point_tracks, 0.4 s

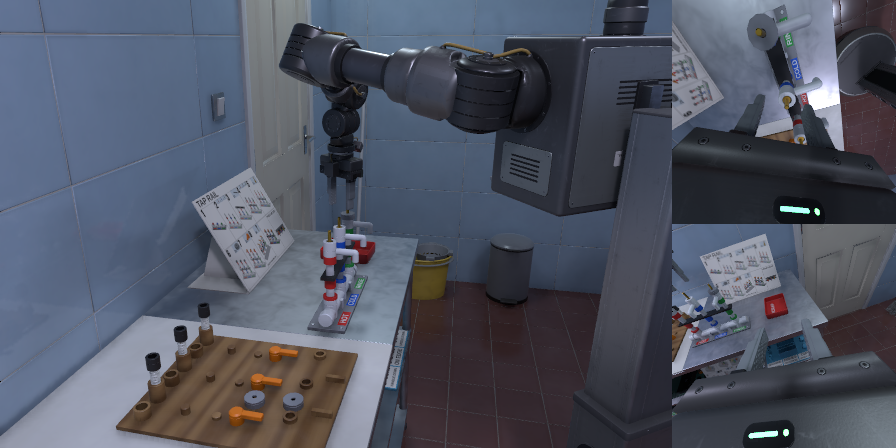R 474 -141 1574, -86 21 46, 39 -31 87, 48. L 13 -57 1383, 0 94 34, 71 24 -67, 52. Camera 682, -1 -94 -33
0: (537.4, 164.8, 1.518)
1: (493.8, 178.1, 1.544)
2: (496.7, 172.8, 1.603)
10: (340.1, 155.8, 1.343)
11: (350.0, 204.2, 1.359)
12: (330.3, 198.4, 1.407)

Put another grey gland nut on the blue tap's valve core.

0: (537.3, 164.8, 1.518)
1: (493.7, 178.1, 1.544)
2: (496.7, 172.8, 1.603)
10: (329.0, 168.0, 1.230)
11: (343.3, 219.1, 1.255)
12: (315.9, 215.4, 1.283)
